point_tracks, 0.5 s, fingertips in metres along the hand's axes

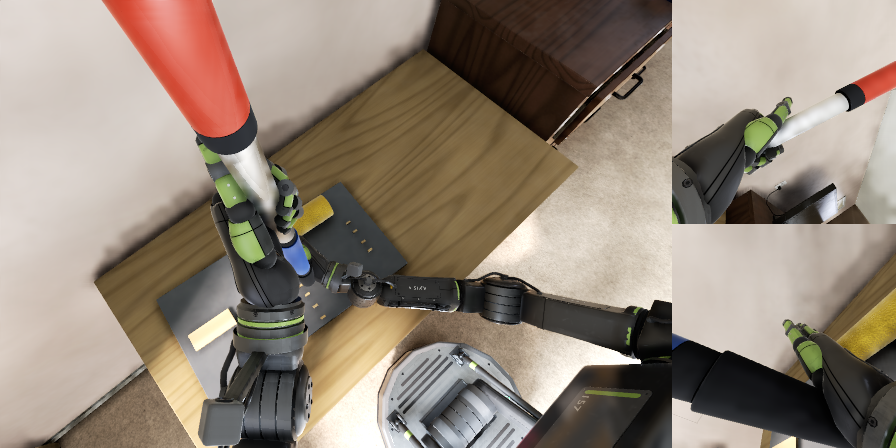R -154 76 750, -97 20 -15, -24 -89 39, 30, tips 56 104 75, 27 143 97, 4 153 102, -18 145 97, -40 122 86. L -26 -63 303, 60 -79 -8, 79 61 -11, 0, tips 65 -96 79, 21 -31 69, 5 -30 58, -12 -29 51, -28 -39 66. Base. Camera 1668, 0 -38 -92
0: (317.7, 247.4, 0.767)
1: (263.7, 270.3, 0.740)
2: (260.0, 248.3, 0.759)
3 thumb: (0.056, 0.104, 0.075)
4 index: (0.027, 0.143, 0.097)
5 middle: (0.004, 0.153, 0.102)
6 ring: (-0.018, 0.145, 0.097)
7 little: (-0.040, 0.122, 0.086)
10: (222.9, 260.5, 0.313)
11: (313.7, 156.0, 0.302)
12: (295.4, 142.3, 0.304)
13 thumb: (0.065, -0.096, 0.079)
14 index: (0.021, -0.031, 0.069)
15 middle: (0.005, -0.030, 0.058)
16 ring: (-0.012, -0.029, 0.051)
17 little: (-0.028, -0.039, 0.066)
base: (0.000, 0.000, 0.000)

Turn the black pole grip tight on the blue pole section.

0: (343.8, 237.7, 0.766)
1: (290.5, 259.7, 0.739)
2: (286.3, 237.9, 0.758)
3 thumb: (0.055, 0.104, 0.074)
4 index: (0.027, 0.143, 0.098)
7 little: (-0.040, 0.125, 0.084)
10: (228.5, 258.7, 0.317)
11: (314.6, 152.6, 0.299)
12: (296.1, 139.3, 0.302)
13 thumb: (0.065, -0.095, 0.080)
14 index: (0.022, -0.033, 0.063)
15 middle: (0.005, -0.035, 0.056)
16 ring: (-0.011, -0.031, 0.049)
17 little: (-0.029, -0.041, 0.062)
